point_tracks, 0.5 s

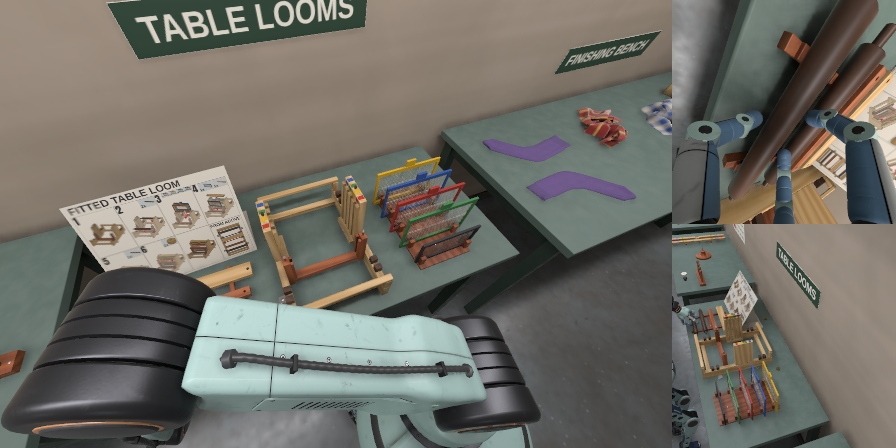R -341 335 672, -21 4 98, -30 -95 -2, 56, tips 0 -36 146, 31 18 147, -31 18 147. Base. Head -31 54. Camera 779, 0 -59 -81
0: (190.6, 373.9, 0.555)
1: (210.5, 363.3, 0.673)
2: (201.5, 336.0, 0.671)
3: (0.000, -0.036, 0.146)
4: (0.031, 0.018, 0.147)
5: (-0.031, 0.018, 0.147)
base: (0.000, 0.000, 0.000)
head: (-0.545, 0.945)

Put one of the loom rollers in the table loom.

0: (190.7, 373.9, 0.555)
1: (209.7, 360.7, 0.673)
2: (202.4, 338.6, 0.672)
3: (0.000, -0.029, 0.146)
4: (0.025, 0.014, 0.147)
5: (-0.025, 0.014, 0.147)
